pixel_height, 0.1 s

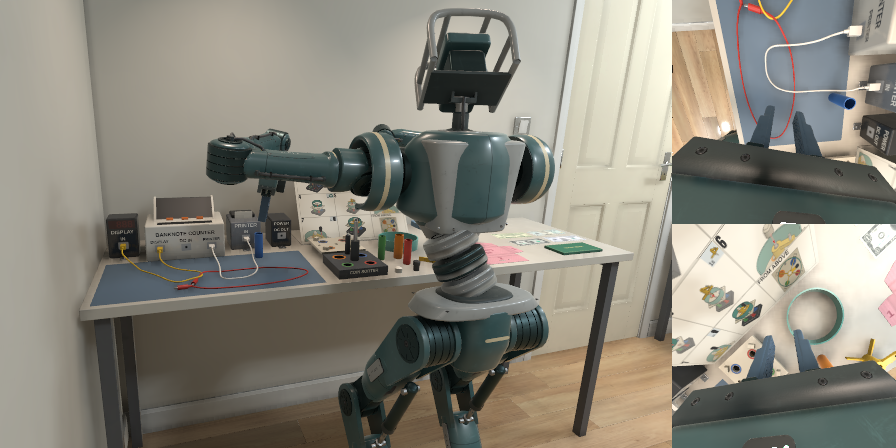R 161 275 1534, 4 97 26, 98 1 -18, 28. L -195 292 1230, -18 98 0, -5 -1 100, 27. Base. Camera 460, 1 24 97, 100 -3 0

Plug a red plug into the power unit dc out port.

R379193184500500500500 L262215167500500500500 B500501501
